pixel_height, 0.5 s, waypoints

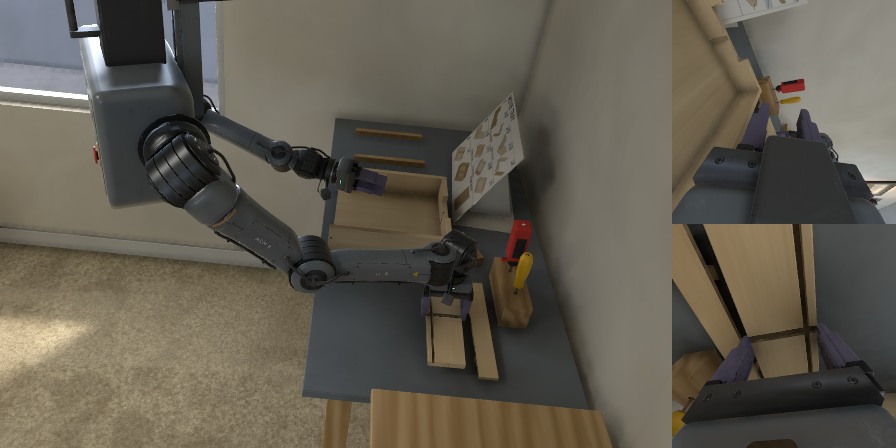R 355 1129 1146, 3 100 4, -100 3 7, 85. L 202 999 1485, 97 10 -24, 0 -92 -40, 42. Base. Camera 1192, 5 61 79, 100 -8 0

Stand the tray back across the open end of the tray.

R431276088519481481490 L362178215570518504500 B500500500
